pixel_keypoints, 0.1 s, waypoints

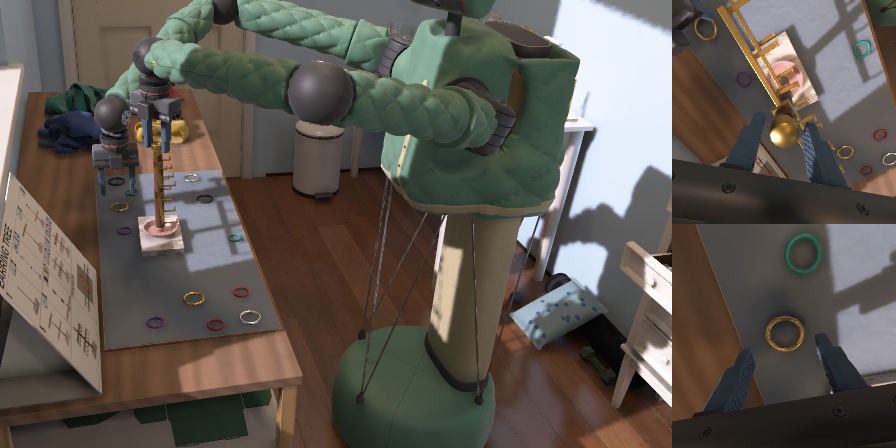R -571 -92 1943, -8 87 49, 95 -7 29, 62. L -417 -185 1731, -8 87 49, 89 28 -35, 38. Base. Camera 973, 8 -87 -49

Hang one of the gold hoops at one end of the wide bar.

R280384500266448500299445500 L320307500335380509309381490 B500500500
